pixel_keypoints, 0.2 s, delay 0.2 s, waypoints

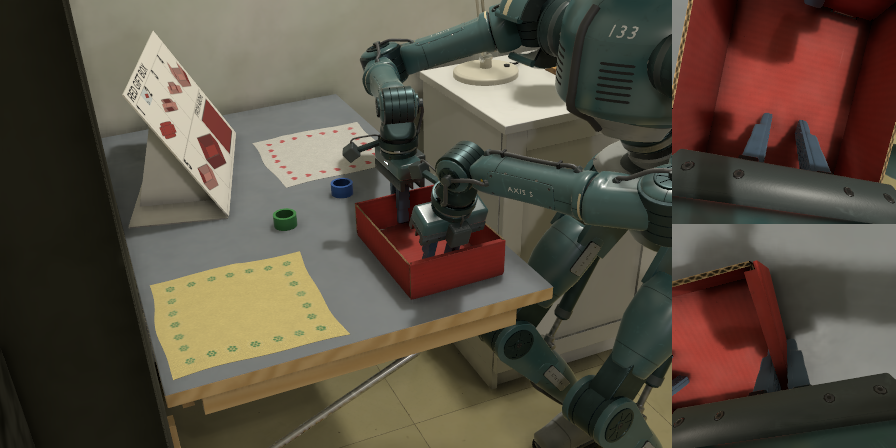R 117 -19 1418, 7 87 49, -35 -44 83, 9. L 171 54 1295, -6 66 75, 93 -23 28, 30. Base. Camera 1488, -7 -87 -49

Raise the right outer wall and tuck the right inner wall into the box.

R561397502565491503561483500 L612477502614544502587554502 B500500500
